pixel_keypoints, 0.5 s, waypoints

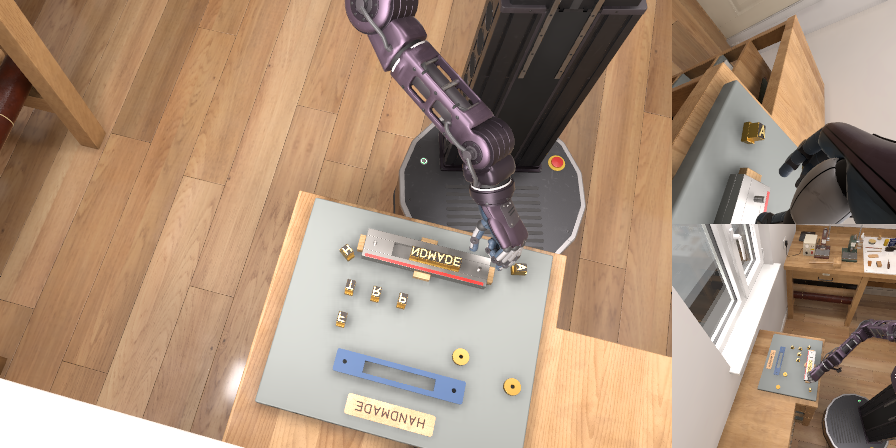R 245 50 1038, -30 65 70, 77 59 -22, 23, tips 12 14 104, 13 64 106, 6 37 63, -8 34 55, -18 33 50. Base. Camera 1071, 0 -35 -94

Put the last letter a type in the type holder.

R701465527674555507697556516t500500500m500500500r500499500l500500500 B500500500
